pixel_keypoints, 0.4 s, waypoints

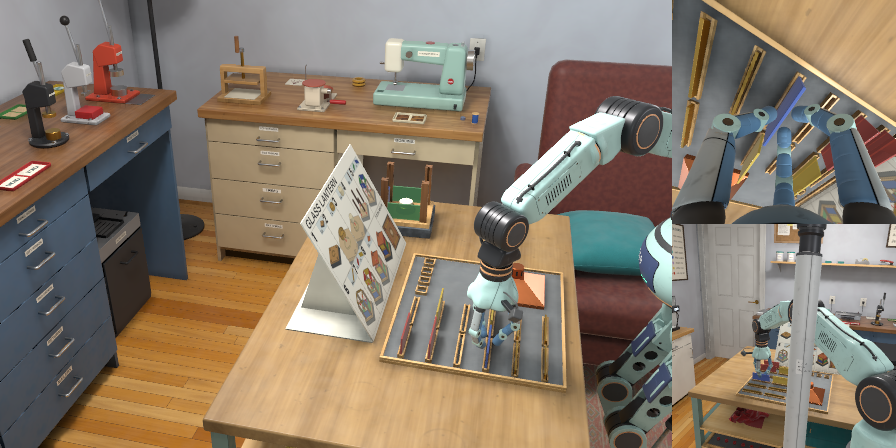R 301 225 1405, 0 88 48, -97 -12 22, 21, tips 0 -18 147, 16 9 146, -16 9 147. Base. Camera 1780, 0 -88 -48

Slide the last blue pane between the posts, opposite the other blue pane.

R655594502658672502640668501t500503500i498499500m502499500 B501500500
